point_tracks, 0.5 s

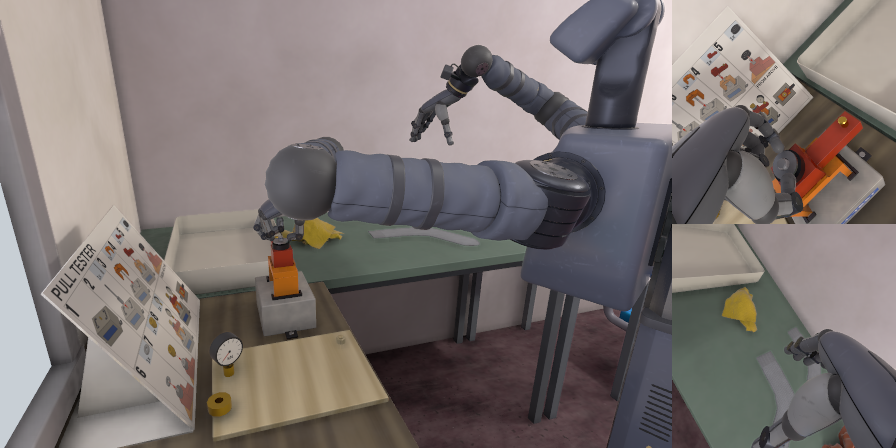R 262 -233 1118, 1 95 32, -70 -22 68, 96, tips 15 -12 123, 21 106 124, 4 106 125, -13 107 122, -28 104 102. L -122 40 892, 1 93 38, 100 -1 0, 15, tips 17 -25 107, 18 -66 109, 6 -45 64, -10 -41 58, -22 -41 52. Base. Camera 505, -1 -95 -32
0: (433.1, 92.3, 1.080)
1: (449.0, 139.9, 1.079)
2: (412.7, 136.6, 1.158)
3: (0.015, -0.012, 0.123)
4: (0.021, 0.106, 0.124)
5: (0.004, 0.106, 0.125)
6: (-0.013, 0.107, 0.122)
7: (-0.028, 0.104, 0.102)
10: (275.9, 189.0, 0.847)
11: (287.4, 241.4, 0.892)
12: (271.4, 241.5, 0.892)
13: (0.017, -0.025, 0.107)
14: (0.018, -0.066, 0.109)
15: (0.006, -0.045, 0.064)
16: (-0.010, -0.041, 0.058)
17: (-0.022, -0.041, 0.052)
base: (0.000, 0.000, 0.000)

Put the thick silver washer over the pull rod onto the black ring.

0: (433.1, 92.3, 1.080)
1: (449.1, 139.9, 1.079)
2: (412.7, 136.6, 1.157)
10: (276.0, 190.3, 0.847)
11: (286.6, 242.6, 0.892)
12: (272.3, 242.7, 0.892)
13: (0.017, -0.027, 0.106)
14: (0.018, -0.064, 0.107)
16: (-0.010, -0.042, 0.057)
17: (-0.021, -0.041, 0.052)
